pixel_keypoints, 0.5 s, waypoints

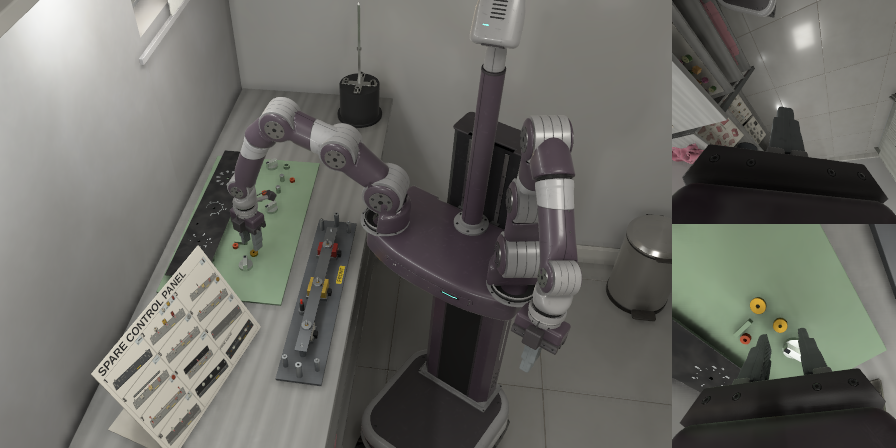R -249 53 2009, 4 72 69, 77 42 -48, 40. L 388 282 1372, -11 82 56, 78 42 -47, 0. Base. Camera 2309, -3 -72 -69

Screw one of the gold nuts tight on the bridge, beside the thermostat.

R412495519411532518425545518 L705640500694710500685702500 B500500500
